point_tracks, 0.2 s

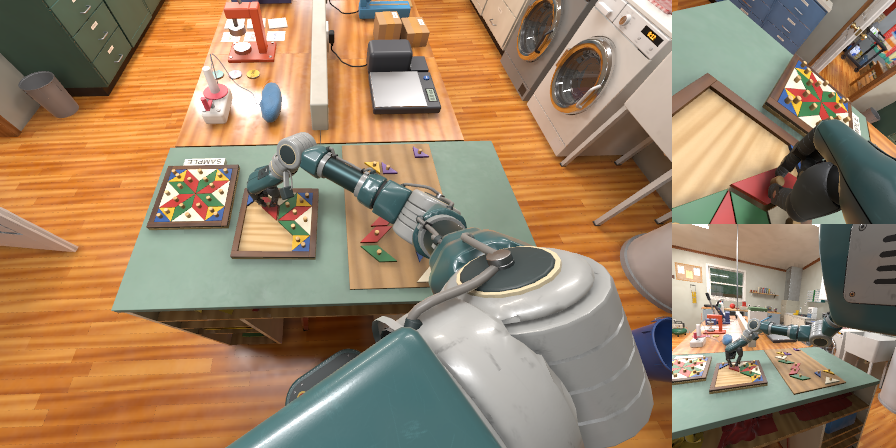R -195 -59 784, -1 49 87, -100 -1 -1, 1, tips 16 35 124, 16 58 126, 7 44 68, -10 41 61, -22 40 55. Base. Head -32 60. Camera 695, 0 -49 -87
0: (257.1, 175.3, 0.680)
1: (270.6, 202.3, 0.785)
2: (263.2, 202.2, 0.784)
3: (0.016, 0.035, 0.124)
4: (0.016, 0.058, 0.126)
5: (0.007, 0.044, 0.068)
6: (-0.010, 0.041, 0.061)
7: (-0.022, 0.040, 0.055)
base: (0.000, 0.000, 0.000)
head: (-0.551, 1.052)

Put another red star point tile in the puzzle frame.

0: (258.4, 175.2, 0.683)
1: (271.5, 202.1, 0.788)
2: (264.5, 202.1, 0.788)
3: (0.016, 0.040, 0.123)
4: (0.017, 0.052, 0.124)
7: (-0.021, 0.040, 0.055)
